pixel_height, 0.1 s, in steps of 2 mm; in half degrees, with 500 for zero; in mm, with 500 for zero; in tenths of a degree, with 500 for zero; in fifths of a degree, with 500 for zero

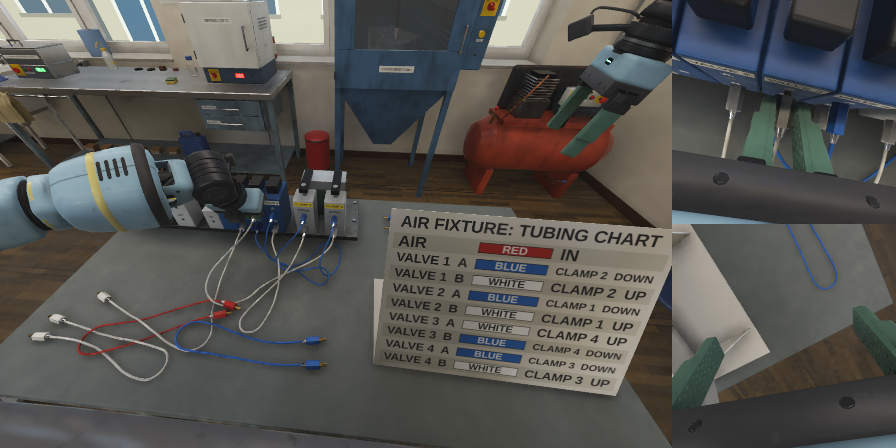R 408 182 421, -16 98 7, 39 0 92, 110. L -213 414 464, 4 87 50, 100 0 -8, 15. Base. Head 5 44. Camera 1373, 0 69 72, 100 0 0

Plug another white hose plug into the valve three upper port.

R562133595500500500500 L254211479502500500485 B500500500 E501500
